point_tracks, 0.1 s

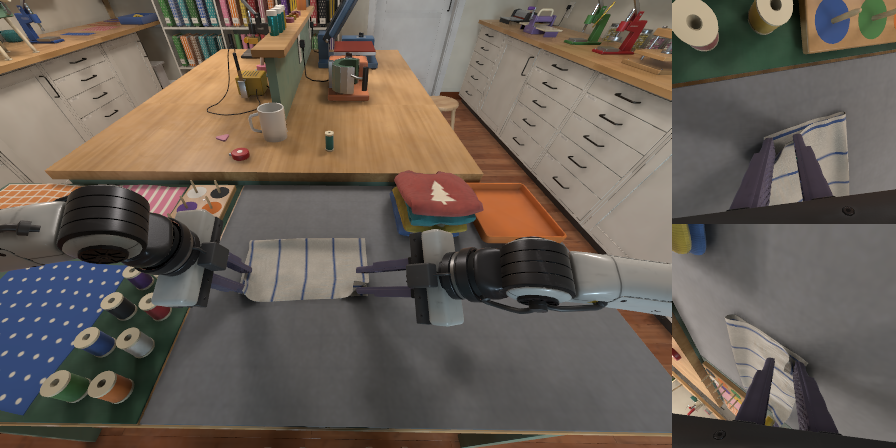R 54 105 469, -64 20 74, 1 96 -26, 26. L -179 104 476, 17 40 90, -1 -91 41, 25. Base. Head 0 46. Camera 1258, 0 -70 -72
0: (421.2, 276.1, 0.380)
1: (363.6, 266.8, 0.475)
2: (364.4, 291.7, 0.463)
10: (200.2, 260.9, 0.368)
11: (243.0, 266.0, 0.486)
12: (239.5, 289.8, 0.467)
base: (0.000, 0.000, 0.000)
head: (-0.001, 0.798)

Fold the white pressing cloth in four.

0: (421.4, 275.0, 0.377)
1: (363.4, 264.8, 0.473)
2: (364.3, 292.0, 0.460)
10: (199.7, 260.1, 0.367)
11: (242.9, 264.3, 0.485)
12: (239.0, 290.5, 0.464)
head: (-0.001, 0.800)
